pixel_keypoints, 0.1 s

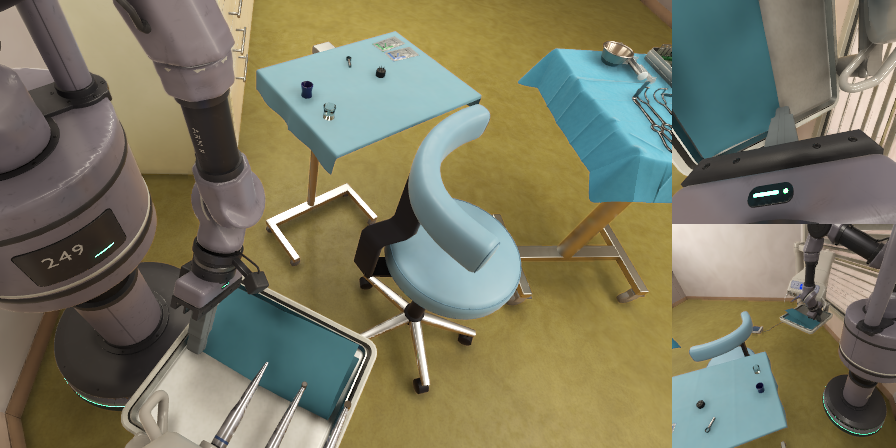R -224 192 638, -31 86 40, -32 30 -90, 0. Camera 665, 11 -59 -80

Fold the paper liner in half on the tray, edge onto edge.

R374584491
